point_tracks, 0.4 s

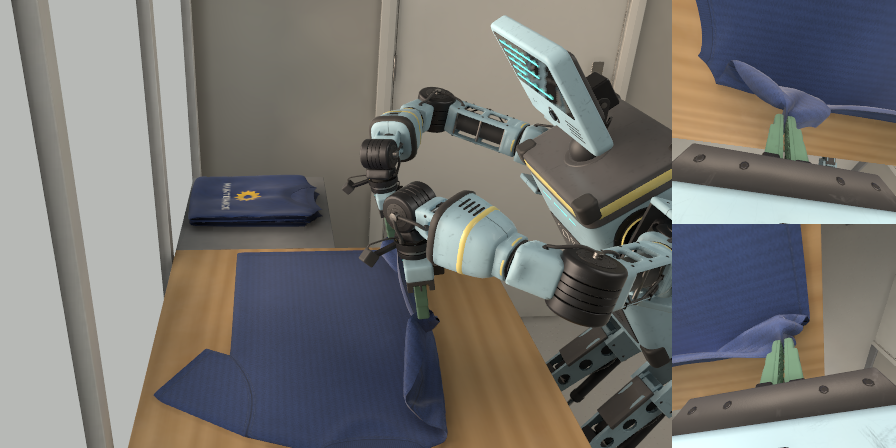R 134 22 1729, 17 87 45, -8 -45 89, 4. L 157 155 1295, 15 89 44, 1 -44 90, 4. Base. Camera 874, 3 -89 -45
0: (383.6, 187.5, 1.674)
1: (391.3, 234.4, 1.718)
2: (389.8, 229.8, 1.740)
10: (414.8, 251.2, 1.242)
11: (421.1, 305.2, 1.306)
12: (422.4, 312.6, 1.284)
base: (0.000, 0.000, 0.000)

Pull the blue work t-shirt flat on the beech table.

0: (385.9, 187.3, 1.675)
1: (393.6, 234.4, 1.718)
2: (392.0, 229.4, 1.741)
10: (418.4, 250.9, 1.243)
11: (424.4, 304.5, 1.307)
12: (426.0, 312.5, 1.284)
base: (0.004, 0.001, -0.002)
